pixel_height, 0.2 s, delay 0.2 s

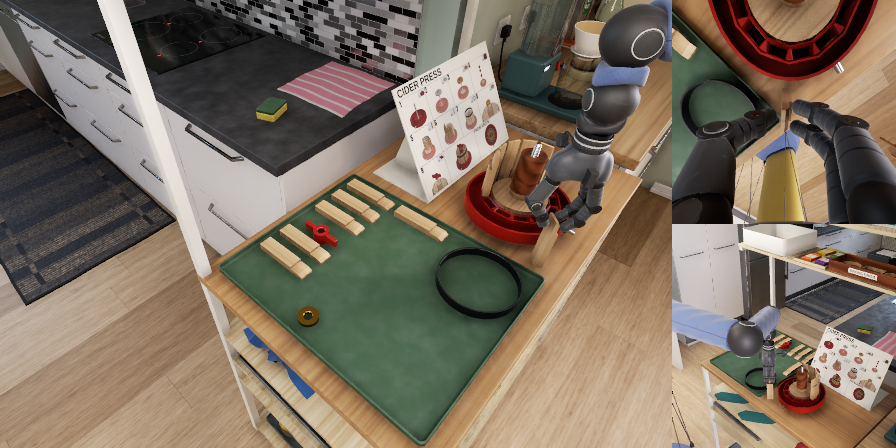R 441 600 635, 1 100 1, 100 -1 2, 18, tips 0 -21 176, 15 19 178, -15 19 178. Base. Camera 736, -1 69 72, 100 1 0

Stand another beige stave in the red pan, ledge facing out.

R554217137500500500486t500507500i500492500m500490499 B500500500
